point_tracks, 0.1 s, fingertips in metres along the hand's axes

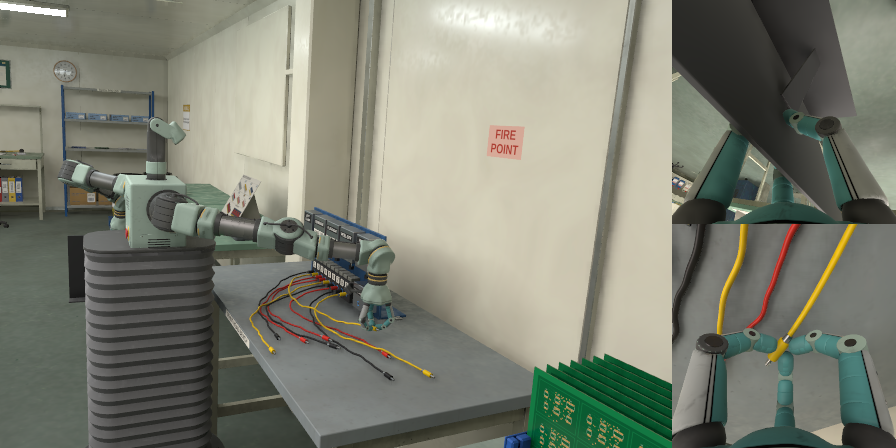R 116 325 1712, -6 98 18, 73 -8 68, 12, tips 0 -17 132, 12 8 132, -8 7 131. L -970 99 2509, -17 90 39, 40 43 -81, 0, tips 0 7 146, 5 -6 146, -4 -6 145. Base. Camera 650, 6 -98 -18
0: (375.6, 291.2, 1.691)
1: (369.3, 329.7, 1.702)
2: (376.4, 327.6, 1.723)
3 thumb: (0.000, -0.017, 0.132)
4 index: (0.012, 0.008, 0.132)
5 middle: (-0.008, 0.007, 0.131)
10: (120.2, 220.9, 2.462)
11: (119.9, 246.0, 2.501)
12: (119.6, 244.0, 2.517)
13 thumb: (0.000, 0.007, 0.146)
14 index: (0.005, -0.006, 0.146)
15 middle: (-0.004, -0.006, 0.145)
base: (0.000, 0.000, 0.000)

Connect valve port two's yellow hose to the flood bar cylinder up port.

0: (374.6, 291.5, 1.698)
1: (370.4, 329.7, 1.712)
2: (374.9, 328.2, 1.726)
3 thumb: (0.000, -0.014, 0.130)
4 index: (0.008, 0.005, 0.129)
5 middle: (-0.006, 0.004, 0.128)
10: (120.2, 220.2, 2.460)
11: (120.5, 248.3, 2.476)
12: (119.0, 240.3, 2.539)
13 thumb: (0.000, -0.031, 0.114)
14 index: (-0.035, 0.020, 0.097)
15 middle: (0.034, 0.020, 0.099)
